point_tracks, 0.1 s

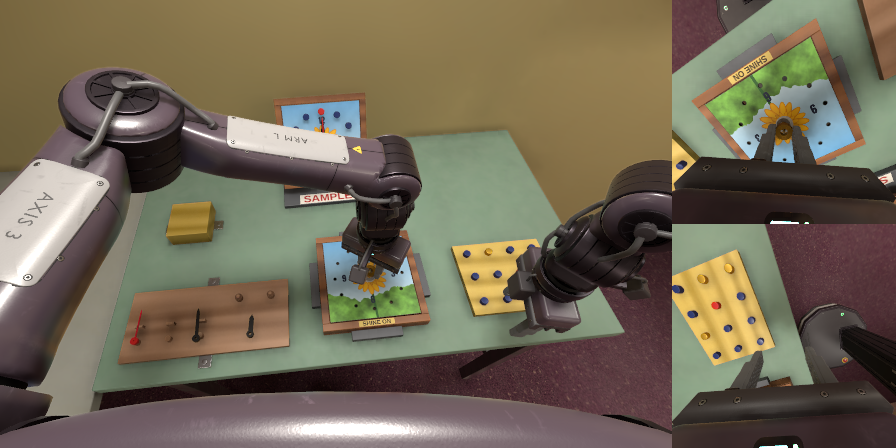R 303 146 554, 0 55 83, -13 82 -55, 60. L 69 90 656, 0 55 83, -88 -40 27, 23. Base. Head 0 56. Camera 658, 0 -56 -83
0: (553.8, 280.5, 0.454)
1: (510.4, 287.5, 0.576)
2: (518.4, 333.4, 0.532)
10: (375.6, 236.9, 0.556)
11: (360.1, 263.3, 0.662)
12: (379.3, 272.6, 0.651)
base: (0.000, 0.000, 0.000)
head: (-0.002, 0.978)

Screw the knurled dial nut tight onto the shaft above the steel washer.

0: (553.8, 280.6, 0.454)
1: (510.4, 287.6, 0.575)
2: (518.4, 333.5, 0.532)
10: (375.2, 238.7, 0.561)
11: (360.6, 264.9, 0.666)
12: (378.3, 273.5, 0.656)
